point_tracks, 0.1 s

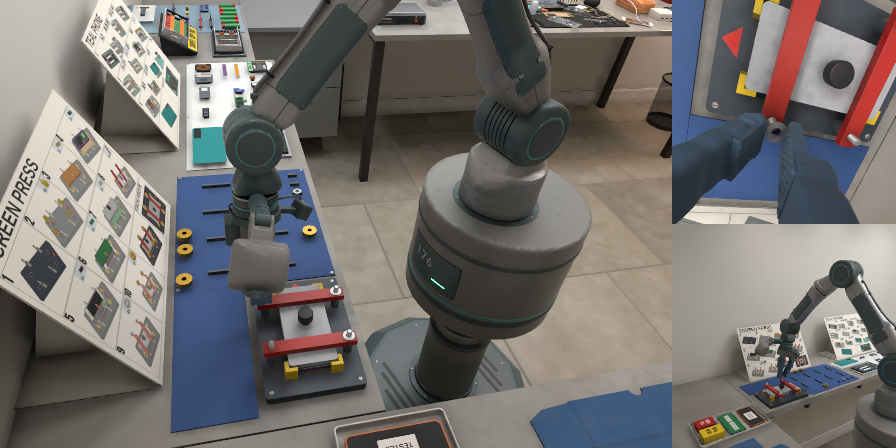R -117 108 779, -3 89 46, 23 46 -86, 17. Base. Camera 657, 6 -77 -64
0: (255.3, 224.4, 0.723)
1: (257.9, 286.6, 0.794)
2: (260.3, 300.3, 0.763)
base: (0.000, 0.000, 0.000)

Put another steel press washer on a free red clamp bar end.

0: (255.1, 224.5, 0.724)
1: (258.0, 287.4, 0.794)
2: (260.2, 299.9, 0.765)
